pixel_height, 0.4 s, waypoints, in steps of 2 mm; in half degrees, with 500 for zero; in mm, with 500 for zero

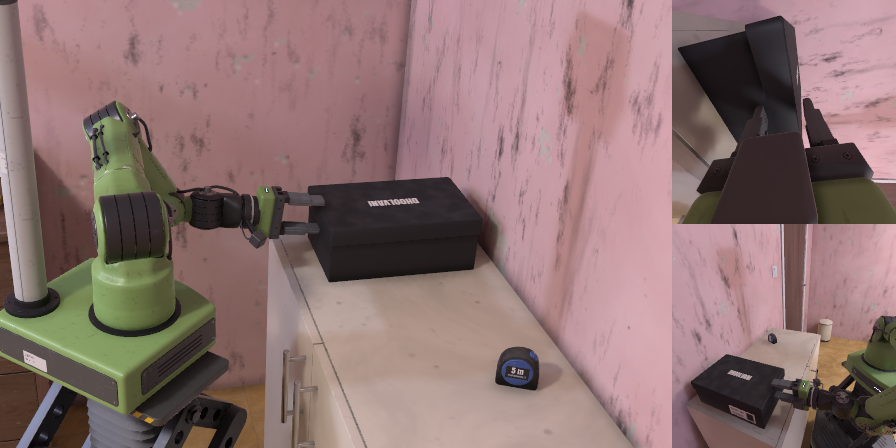R 8 914 1726, 96 12 24, 12 -99 3, 52. Camera 1799, 3 48 88, 100 -5 0

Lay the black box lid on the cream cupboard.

R315214442500500500477
